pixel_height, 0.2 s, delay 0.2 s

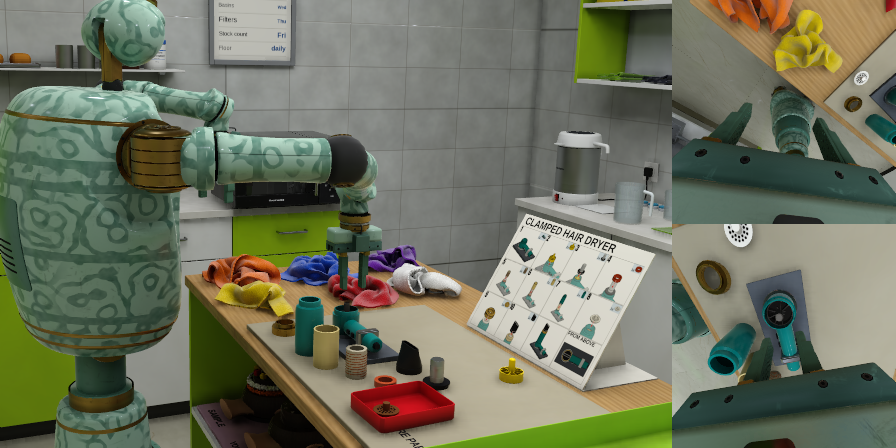R 49 501 1775, 0 100 -2, 92 1 40, 33. L -282 361 2024, 0 100 0, 74 0 -67, 86. Base. Camera 647, 1 21 98, 100 -3 0

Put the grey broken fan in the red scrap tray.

R346288127501500500500 L215194286 B500500500
